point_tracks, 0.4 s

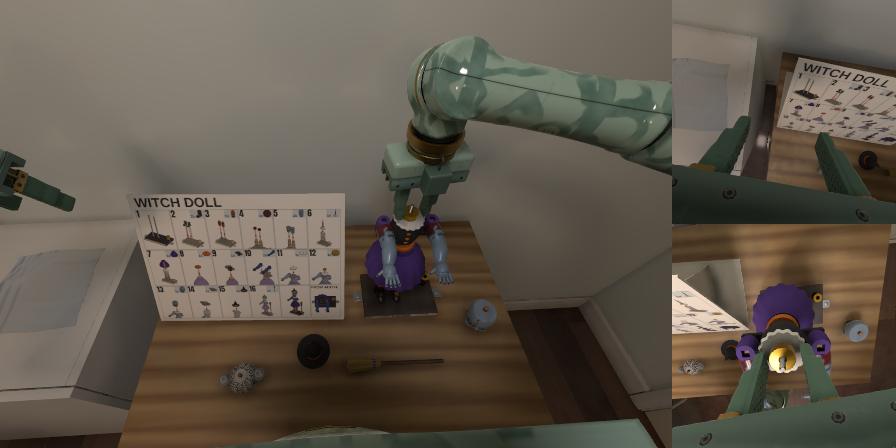R 125 -24 485, 0 62 78, 98 -14 11, 34. L -416 -31 411, 2 30 95, 100 2 -3, 68. Base. Head -3 52. Camera 679, 0 -61 -79
0: (429.4, 148.1, 0.391)
1: (395.3, 210.6, 0.482)
2: (426.9, 206.1, 0.488)
10: (-83.1, 155.4, 0.297)
11: (66.1, 201.0, 0.410)
12: (4.3, 200.0, 0.412)
base: (0.000, 0.000, 0.000)
head: (-0.057, 0.908)

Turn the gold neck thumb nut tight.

0: (429.0, 148.1, 0.392)
1: (405.4, 209.7, 0.484)
2: (416.5, 206.9, 0.487)
10: (-83.2, 155.4, 0.297)
11: (66.0, 201.1, 0.410)
12: (4.2, 200.1, 0.412)
